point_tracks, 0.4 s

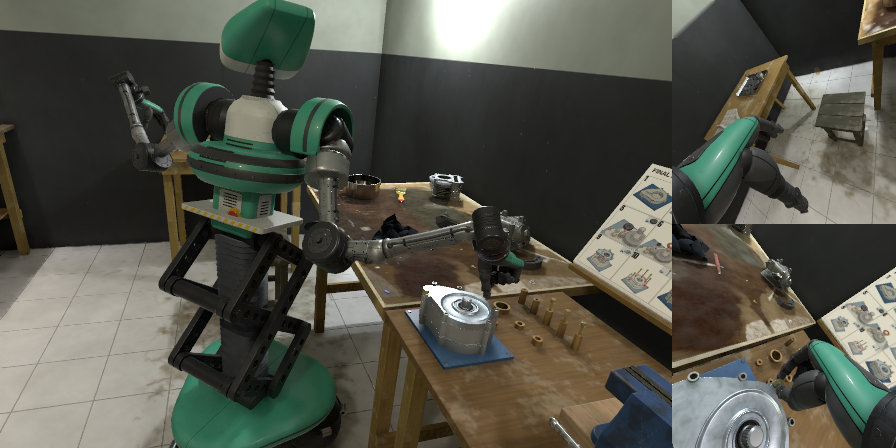R 337 147 928, -2 90 43, 69 -30 65, 0, tips 11 38 123, 18 57 125, 7 44 74, -10 41 66, -22 40 60. L -705 -360 1639, -6 92 39, -50 32 -81, 96, tips 15 12 123, 21 -106 124, 4 -106 125, -13 -107 122, -28 -104 102. Base. Camera 581, 6 -92 -39
0: (496.7, 241.5, 0.876)
1: (484.6, 291.0, 0.921)
2: (488.7, 287.3, 0.934)
3: (0.011, 0.038, 0.123)
4: (0.018, 0.057, 0.125)
5: (0.007, 0.044, 0.074)
6: (-0.010, 0.041, 0.066)
7: (-0.022, 0.040, 0.060)
10: (151.6, 99.6, 1.592)
11: (142.3, 133.4, 1.593)
12: (167.4, 129.3, 1.686)
13: (0.015, 0.012, 0.123)
14: (0.021, -0.106, 0.124)
15: (0.004, -0.106, 0.125)
16: (-0.013, -0.107, 0.122)
17: (-0.028, -0.104, 0.102)
base: (0.000, 0.000, 0.000)

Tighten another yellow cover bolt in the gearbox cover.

0: (496.5, 241.4, 0.876)
1: (484.1, 291.1, 0.920)
2: (488.8, 287.0, 0.935)
3: (0.016, 0.033, 0.124)
4: (0.016, 0.061, 0.125)
5: (0.007, 0.044, 0.073)
10: (151.5, 99.7, 1.592)
11: (142.2, 133.4, 1.593)
12: (167.3, 129.3, 1.686)
